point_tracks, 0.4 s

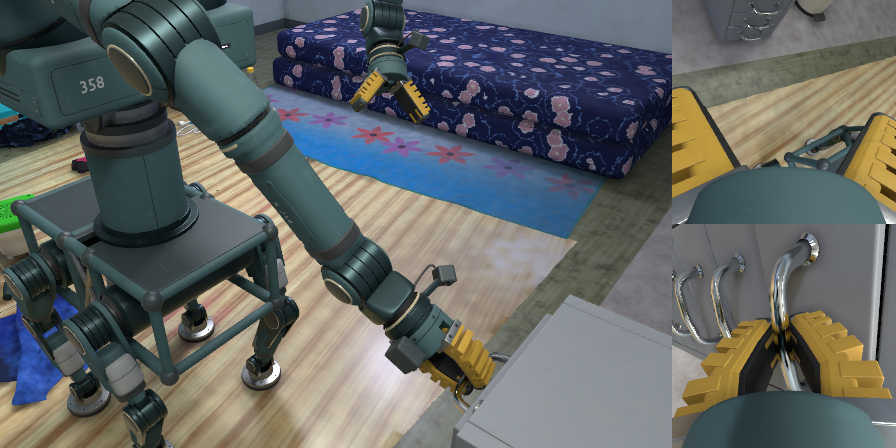R 169 189 726, 74 68 1, 44 -47 -76, 6. L 98 -190 1027, 6 95 -31, -88 -9 -47, 87. Camera 583, -1 -84 -54
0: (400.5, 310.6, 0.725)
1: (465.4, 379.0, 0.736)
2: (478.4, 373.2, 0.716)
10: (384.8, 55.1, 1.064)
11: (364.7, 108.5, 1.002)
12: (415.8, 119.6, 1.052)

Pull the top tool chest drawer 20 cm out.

0: (345.2, 281.4, 0.773)
1: (406.5, 345.8, 0.785)
2: (415.0, 341.3, 0.770)
10: (384.5, 54.8, 1.064)
11: (364.4, 108.3, 1.002)
12: (415.5, 119.3, 1.052)
